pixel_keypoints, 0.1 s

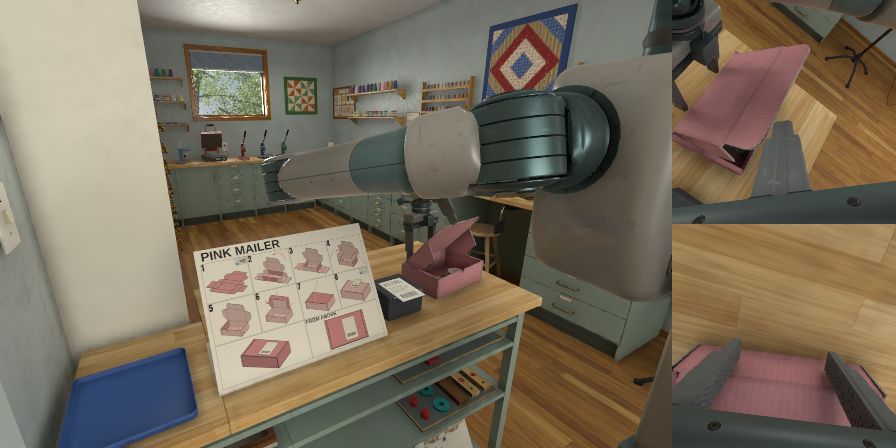R 305 117 1225, 5 97 25, 82 -18 54, 98. L 341 -16 992, 54 61 58, 84 -30 -45, 0. Base. Camera 544, -1 -95 -30

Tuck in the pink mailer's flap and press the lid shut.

R584499496570555489598540503 L600458510619496508610500512 B500500500
